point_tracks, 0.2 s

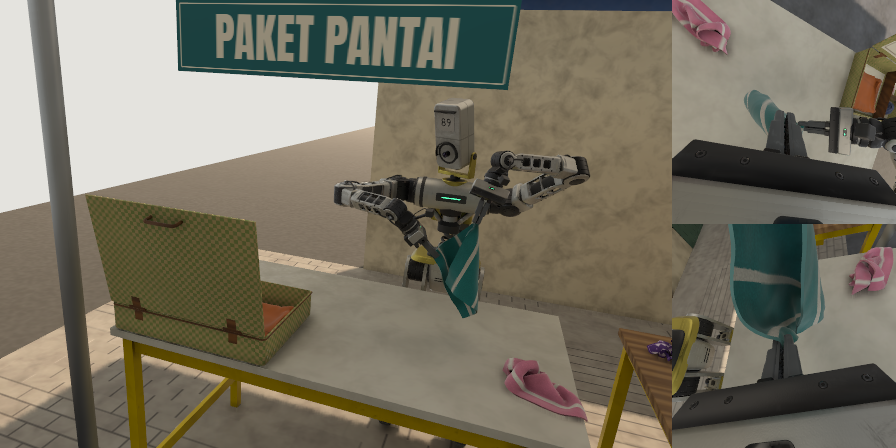R 339 102 1612, 67 72 19, -10 34 -94, 3. L 454 -13 1512, -40 92 0, -90 -40 17, 3. Base. Camera 808, 6 -96 -28
0: (411.6, 227.6, 1.590)
1: (433.6, 251.4, 1.623)
2: (434.3, 254.0, 1.602)
10: (491.2, 184.7, 1.513)
11: (472.8, 217.5, 1.514)
12: (479.6, 220.4, 1.510)
base: (0.000, 0.000, 0.000)

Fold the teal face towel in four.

0: (412.5, 224.4, 1.590)
1: (432.5, 249.8, 1.625)
2: (433.0, 252.1, 1.606)
10: (491.6, 186.2, 1.515)
11: (473.6, 219.3, 1.519)
12: (480.9, 222.2, 1.517)
